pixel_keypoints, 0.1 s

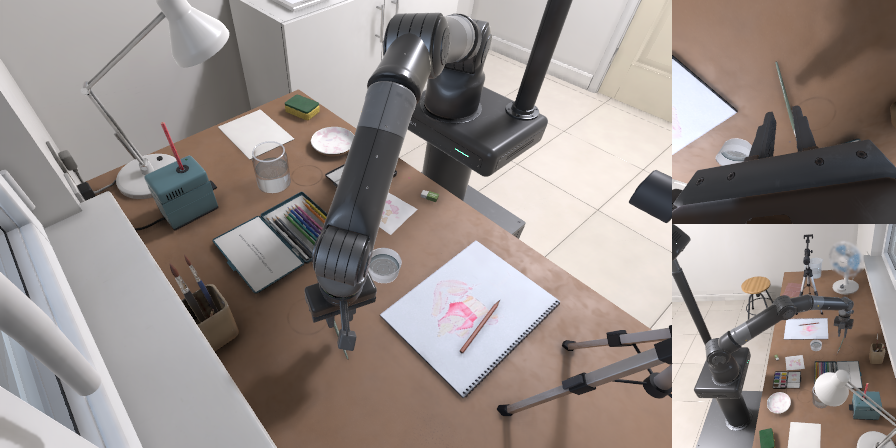R 6 172 781, -1 57 82, -94 28 -21, 26. Camera 754, -3 -67 -74

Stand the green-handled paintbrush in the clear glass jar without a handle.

R503601511513636510490648510
